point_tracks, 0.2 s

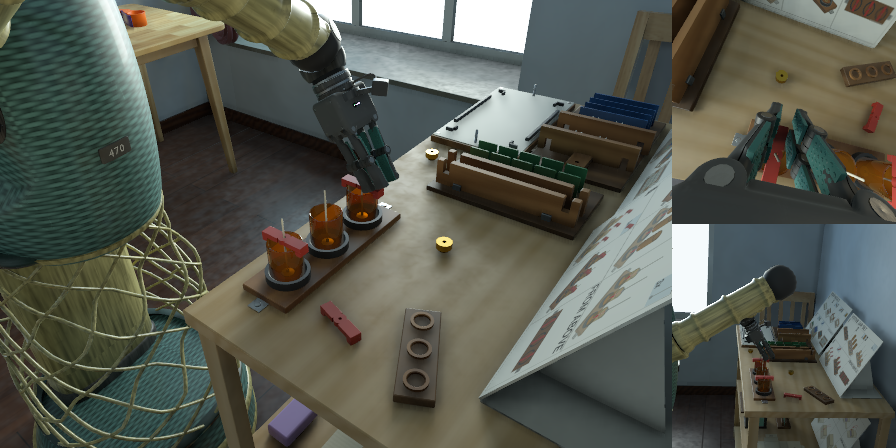R 67 -77 864, 45 87 19, -63 46 -62, 17. Camera 1343, -4 -82 -57
0: (343.3, 107.6, 0.840)
1: (382.8, 170.7, 0.875)
2: (369.3, 180.0, 0.852)

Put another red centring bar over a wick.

0: (343.5, 108.3, 0.841)
1: (384.9, 169.9, 0.879)
2: (367.3, 182.1, 0.849)
